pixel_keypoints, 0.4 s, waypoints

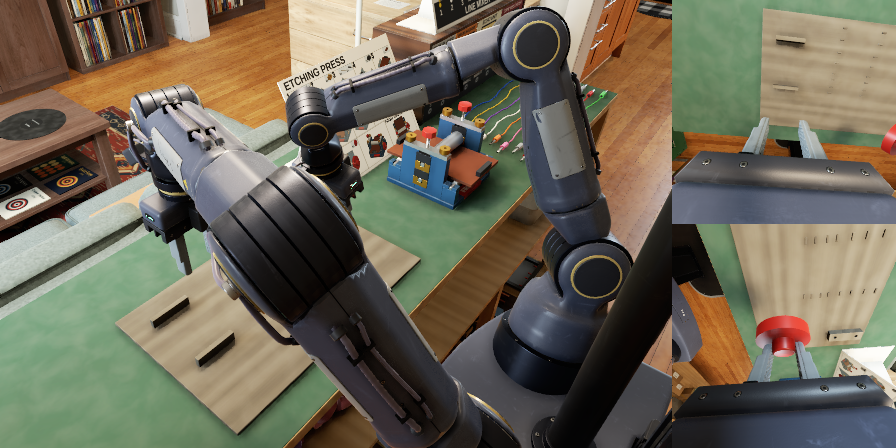R 3 -20 931, 18 60 78, -77 -41 49, 31. L -200 46 761, -1 77 64, 63 -49 60, 41. Base. Camera 773, 1 -77 -64

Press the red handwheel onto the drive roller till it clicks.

R497385524501475511493469495 L348446500 B500500500
